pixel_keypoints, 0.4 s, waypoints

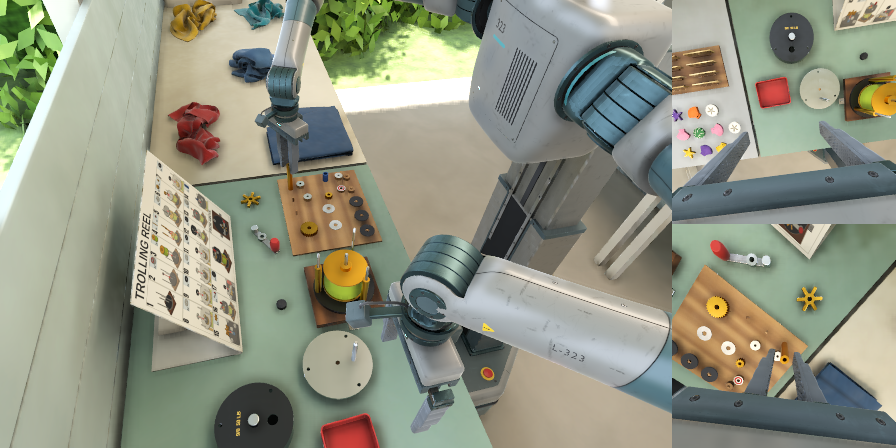R -136 -170 1196, -3 67 74, -69 -55 47, 33. L 102 228 617, -4 67 74, -23 -73 64, 128. Base. Camera 874, 3 -67 -74

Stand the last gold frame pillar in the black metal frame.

R450363505455416511451411498 L581671500 B500500500
